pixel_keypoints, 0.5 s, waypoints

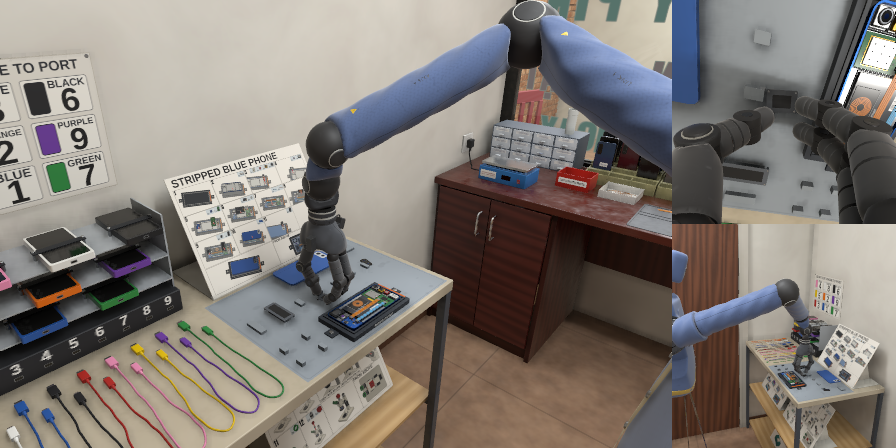R -27 151 1093, 1 91 42, 82 23 -52, 20, tips 0 -22 176, 15 21 178, -15 21 178. Base. Camera 636, -1 -91 -42

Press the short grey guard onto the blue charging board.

R486534505479598507495607504t500500501i500500500m500500500 B500500500
